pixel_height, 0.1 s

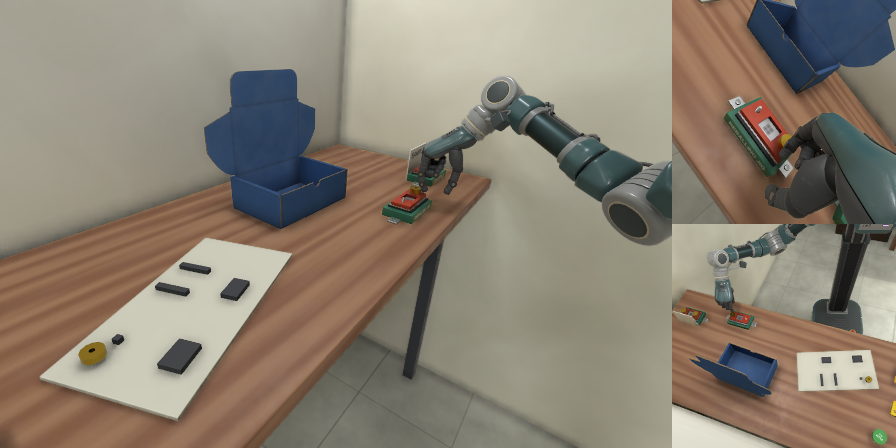R 240 291 761, 2 100 -1, -98 2 21, 21, tips 15 22 125, 16 70 125, 7 44 74, -10 40 66, -22 39 59. Base. Camera 345, 2 46 89, 100 -5 0

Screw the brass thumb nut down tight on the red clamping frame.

R431188053500500500501t500500500i499503500m500500500r500500500l500500500 B500500500
